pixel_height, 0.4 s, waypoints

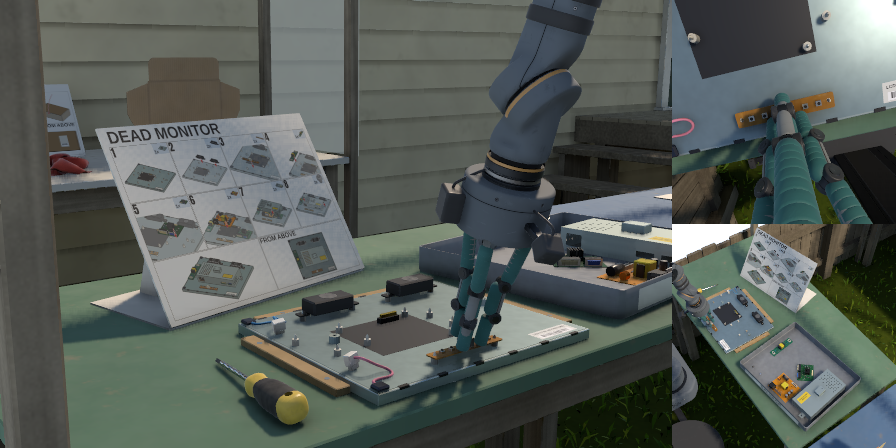R 156 321 925, -17 96 22, 41 -14 90, 18. Base. Camera 362, 0 20 98, 100 0 0

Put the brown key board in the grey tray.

R471299081500500500490 B500500500
